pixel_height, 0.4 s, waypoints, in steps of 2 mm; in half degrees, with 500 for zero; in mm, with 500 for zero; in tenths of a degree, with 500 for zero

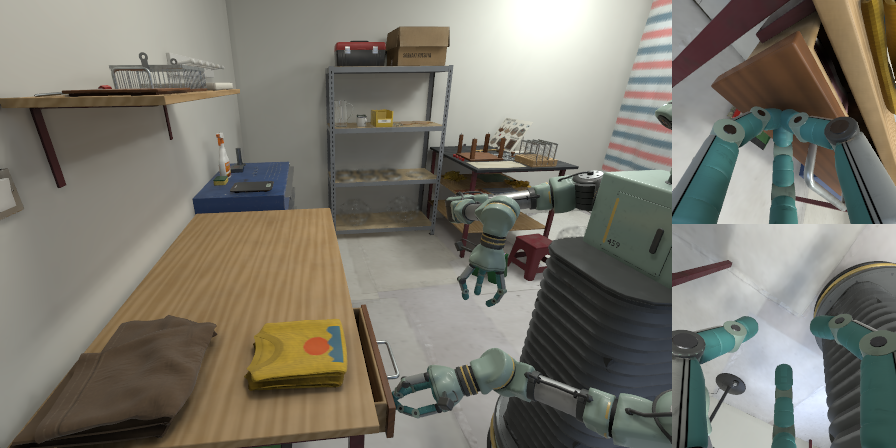R 388 549 766, -13 99 -10, 99 14 10, 52, tips 0 -34 147, 30 17 147, -30 17 147. L 126 664 536, -91 41 7, -41 -91 3, 0, tips 0 3 144, 4 -5 146, -6 -5 147. Base. Camera 1379, 0 39 92, 100 1 0

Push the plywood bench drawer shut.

R477295415500500500499t500500500i500500500m500500500 L384399357500499500534t500478486i470520473m530519473 B500500500
